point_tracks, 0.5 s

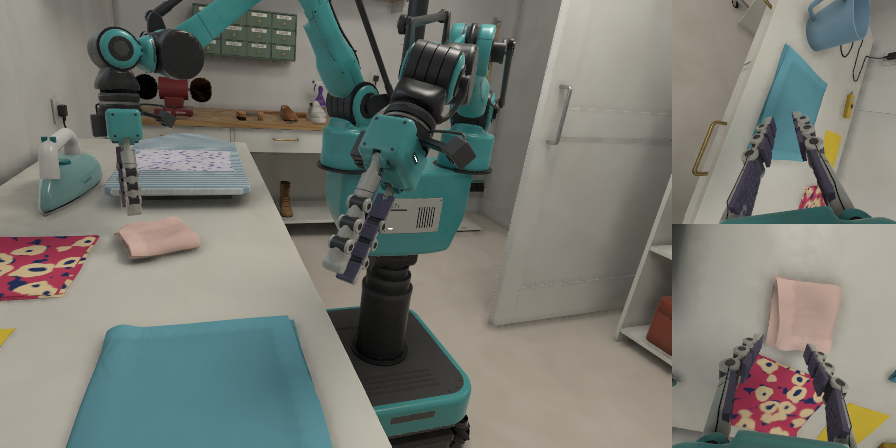R -372 -41 779, -2 96 26, 53 23 -81, 63. L 11 39 465, -42 88 -24, -37 -41 -83, 26. Camera 1136, 8 -93 -35
0: (122.2, 132.6, 0.747)
1: (126.4, 196.0, 0.812)
2: (133.0, 204.8, 0.745)
10: (388.2, 165.2, 0.494)
11: (337.5, 251.2, 0.446)
12: (352.6, 265.8, 0.484)

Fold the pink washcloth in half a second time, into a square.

0: (119.8, 93.8, 0.678)
1: (121.9, 160.1, 0.762)
2: (131.0, 176.1, 0.685)
10: (388.5, 165.2, 0.494)
11: (337.7, 251.2, 0.446)
12: (352.8, 265.8, 0.484)
